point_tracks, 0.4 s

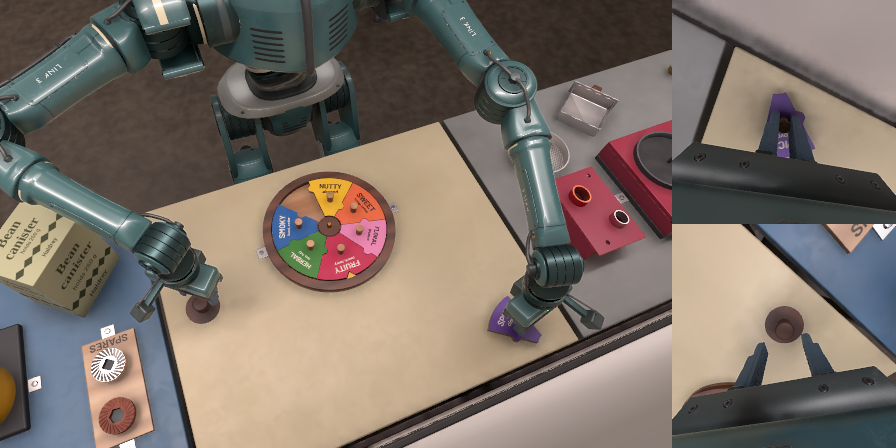R -255 129 840, -2 45 89, -95 -28 12, 48. L 360 192 864, 9 61 78, -82 49 -28, 14. Base. Camera 871, 3 -47 -88
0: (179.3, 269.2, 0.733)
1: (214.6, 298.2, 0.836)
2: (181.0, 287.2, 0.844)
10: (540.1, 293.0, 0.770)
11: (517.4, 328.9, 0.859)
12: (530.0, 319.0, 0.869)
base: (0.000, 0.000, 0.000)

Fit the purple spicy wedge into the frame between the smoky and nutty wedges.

0: (177.2, 272.8, 0.737)
1: (212.1, 302.2, 0.839)
2: (178.7, 291.0, 0.847)
10: (540.3, 293.0, 0.770)
11: (520.1, 326.8, 0.861)
12: (527.5, 321.0, 0.867)
